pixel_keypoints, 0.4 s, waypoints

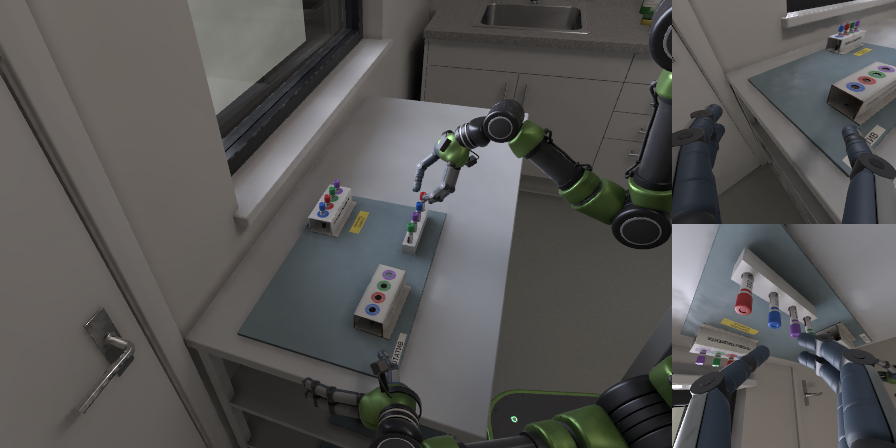R 210 -77 1068, -50 81 31, 46 55 -69, 31, tips 0 -25 145, 12 23 147, -12 23 147. L 23 256 773, -50 -17 85, 86 -24 45, 126, tips 0 75 145, 12 -74 147, -12 -74 147. Base. Camera 778, -5 -76 -65

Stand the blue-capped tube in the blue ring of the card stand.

R611403531578459525588471534t500507500i500493500m500493500 L554774500t500500500 B500500500
